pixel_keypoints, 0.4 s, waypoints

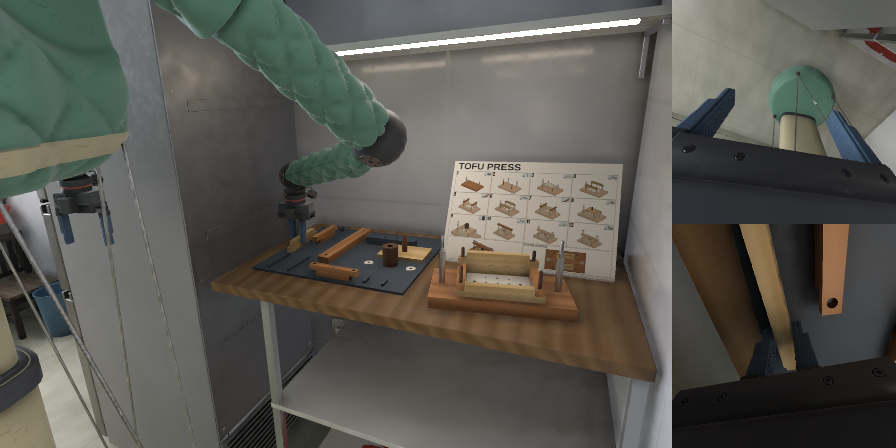R -122 49 1384, 5 96 28, 92 7 -39, 20. L -606 38 1043, 5 96 28, 96 2 -27, 110. Base. Camera 1265, -5 -96 -28

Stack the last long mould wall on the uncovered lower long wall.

R459463498459517495464518501 L243450500275523500233520500 B500500500
